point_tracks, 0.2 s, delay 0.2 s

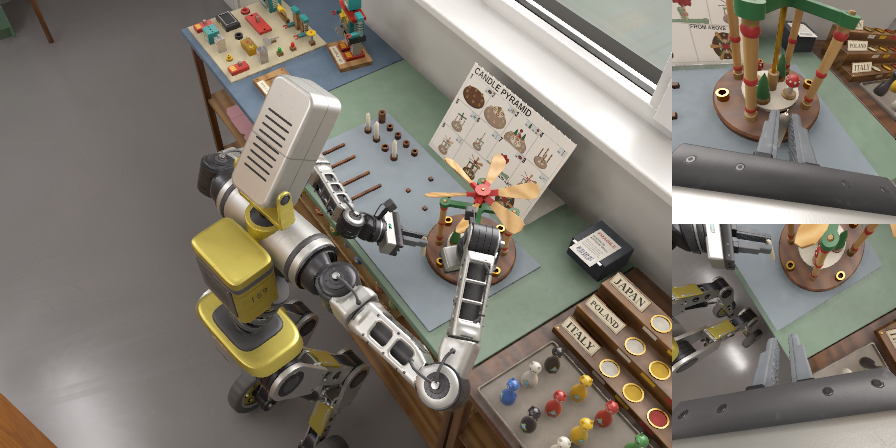R 275 98 1467, -4 32 95, 98 -18 10, 13. L 228 42 1734, 92 20 34, 5 78 -62, 13. Base. Camera 1508, -4 -62 -78
0: (470.3, 252.0, 1.353)
1: (450.7, 268.4, 1.465)
2: (465.1, 265.6, 1.468)
10: (380.3, 229.8, 1.694)
11: (421.8, 243.7, 1.724)
12: (420.1, 233.8, 1.745)
base: (0.000, 0.000, 0.000)

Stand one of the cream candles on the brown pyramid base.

0: (470.3, 251.9, 1.353)
1: (450.7, 268.3, 1.465)
2: (465.1, 265.5, 1.468)
10: (395.7, 234.0, 1.683)
11: (437.2, 248.1, 1.712)
12: (436.0, 239.6, 1.729)
